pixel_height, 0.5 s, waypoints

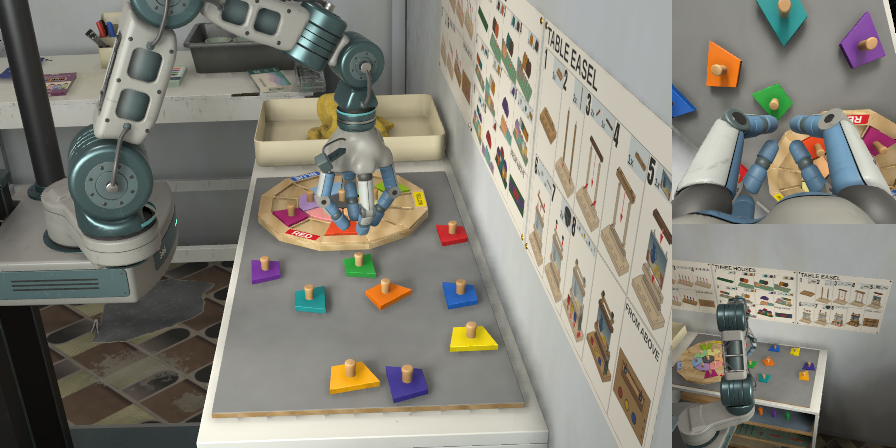R 17 569 1116, 0 100 1, -23 -1 97, 28, tips 0 -24 158, 23 0 157, 0 23 157, -24 0 158. Base. Camera 655, -2 46 89, 100 3 0

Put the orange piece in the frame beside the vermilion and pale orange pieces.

R384258073499540500501t500501499i500500500m500500500r500500500 B500500500
